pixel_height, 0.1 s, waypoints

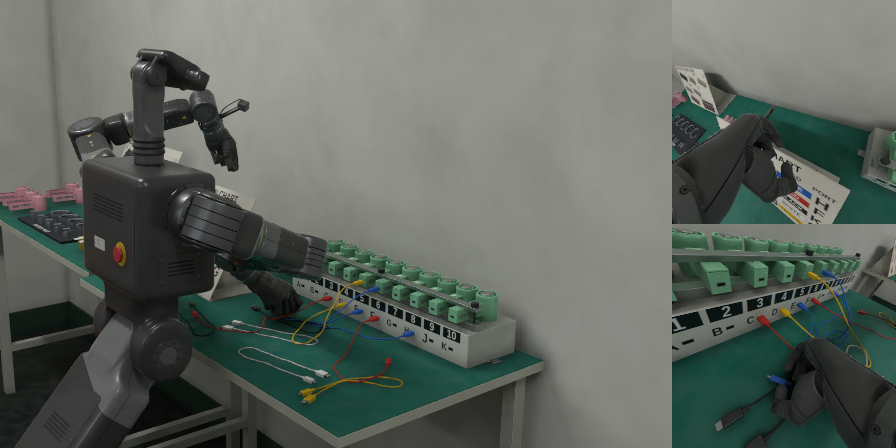R -125 769 2102, 14 91 38, 93 0 -36, 11, tips 17 29 106, 18 66 107, 6 43 74, -10 41 66, -22 39 60. L -274 454 2360, 27 95 -12, -4 -11 -99, 14, tips 17 -27 107, 17 -67 108, 6 -44 74, -10 -41 66, -22 -39 60. Base. Camera 776, 0 25 97, 100 -1 0

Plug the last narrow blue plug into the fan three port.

R280304033493500503501t500500500i500500500m500500500r500500500l500500500 L234172322500499500500t500500500i499500500m500500499r500500500l500499500 B500500500
